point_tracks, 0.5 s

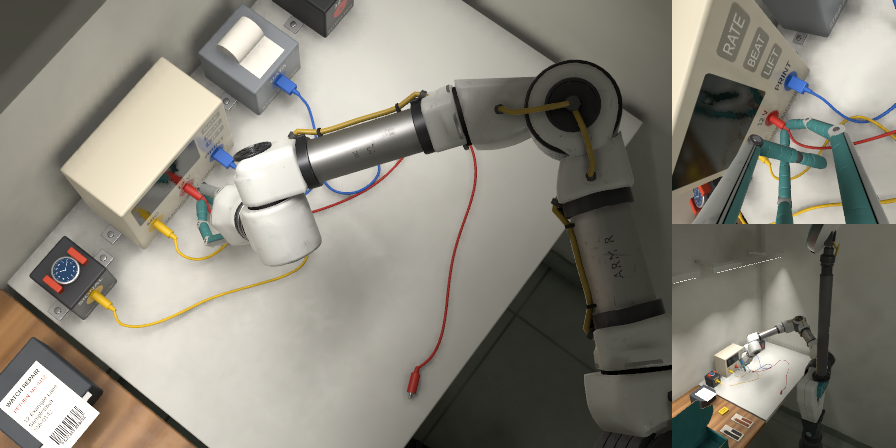R -191 -36 1441, -44 -14 89, 61 68 41, 35, tips 0 54 154, 9 5 200, -6 5 199. Base. Camera 2263, 0 -28 -96
0: (231.3, 208.8, 1.335)
1: (189.4, 184.8, 1.430)
2: (214.7, 211.0, 1.452)
3: (0.000, 0.054, 0.154)
4: (0.009, 0.005, 0.200)
5: (-0.006, 0.005, 0.199)
base: (0.000, 0.000, 0.000)

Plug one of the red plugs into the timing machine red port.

0: (229.4, 204.0, 1.335)
1: (188.1, 185.8, 1.431)
2: (207.8, 204.4, 1.448)
3: (0.000, 0.053, 0.155)
4: (-0.006, -0.006, 0.196)
5: (-0.001, -0.006, 0.197)
